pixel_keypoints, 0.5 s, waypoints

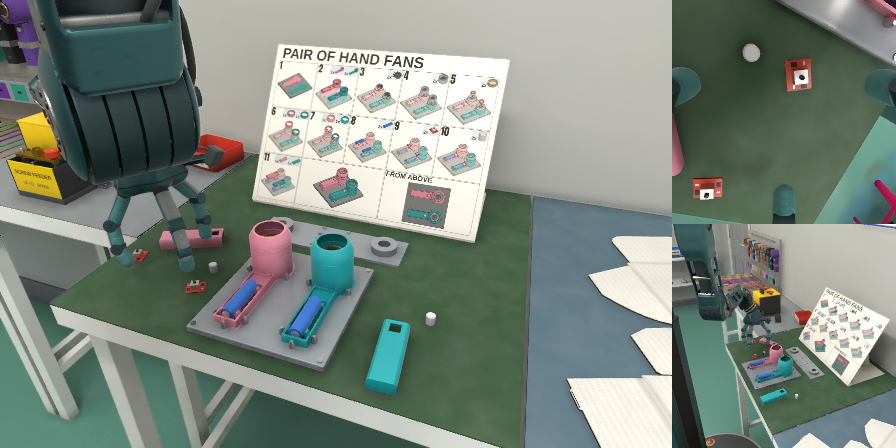R -234 36 659, 16 93 33, -43 37 -82, 116, tips 0 -68 153, 57 33 152, -57 33 153. Base. Camera 422, 0 -86 -51

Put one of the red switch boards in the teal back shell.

R278407529326495525307539566t500514500i481489498m519489498 B500500500
